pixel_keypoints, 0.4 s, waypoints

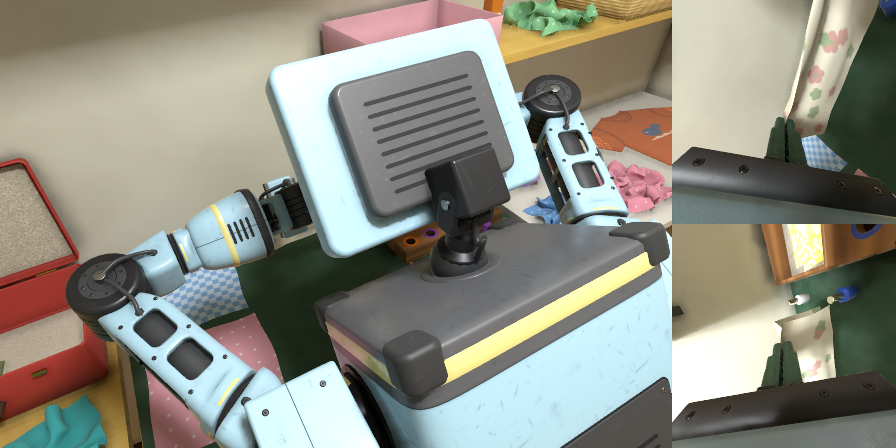R 34 -93 982, -33 0 94, 31 95 11, 2. L -129 -32 925, -33 0 94, 32 94 11, 2. Base. Camera 762, -7 -78 -63

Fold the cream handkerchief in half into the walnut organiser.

R536430500513433500514443500 L451473500441481500438471501 B500449501
